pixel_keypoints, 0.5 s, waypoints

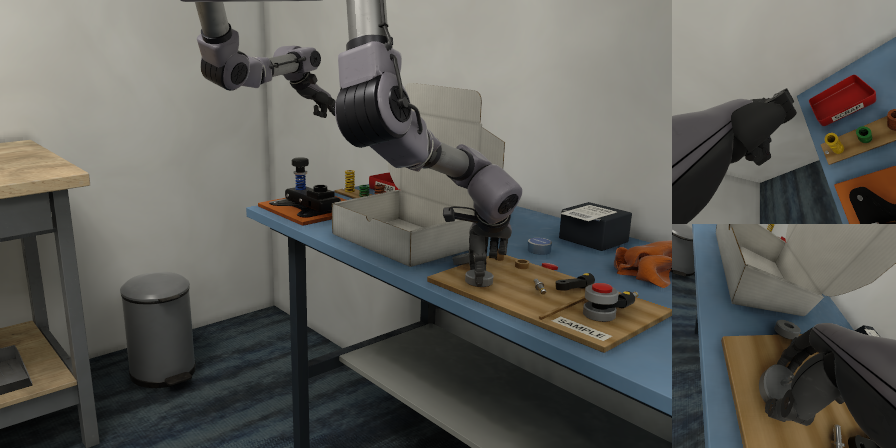R 284 97 1384, 1 95 30, 15 -30 94, 44, tips 15 16 124, 23 75 125, 5 76 125, -12 42 56, -28 39 51. L -45 -289 2041, 1 95 30, -69 22 -69, 0, tips 55 -91 68, 30 -143 97, 5 -40 64, -20 -145 97, -44 -122 85. Base. Camera 1342, -1 -95 -30

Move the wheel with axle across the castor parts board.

R643488500640582497639564502t500497500i500502500m500503500r500499500l500499500 L483291500t500500500i500500498m500500500r500500500l500500500 B500500500
